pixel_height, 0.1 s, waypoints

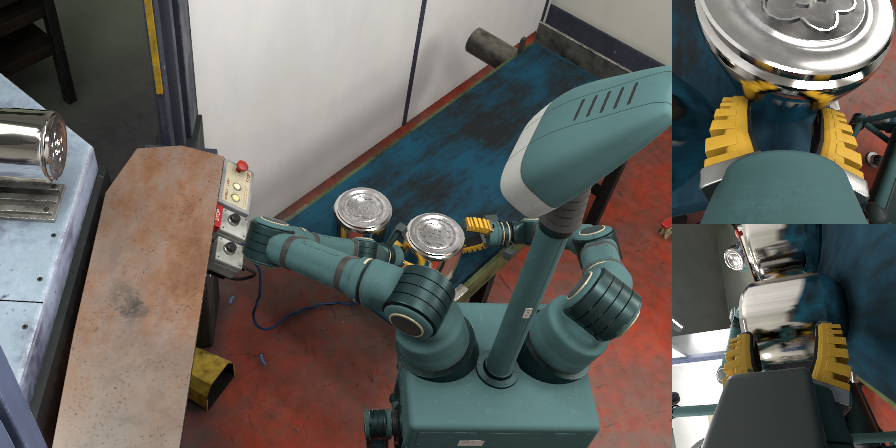R 449 1721 1436, -99 -1 -13, -1 100 0, 63. L 290 1719 1342, 66 63 41, 53 0 -85, 63. Camera 1812, 5 76 65, 100 -6 0

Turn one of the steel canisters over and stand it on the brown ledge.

R458236089500499500499 L411257093500500500498
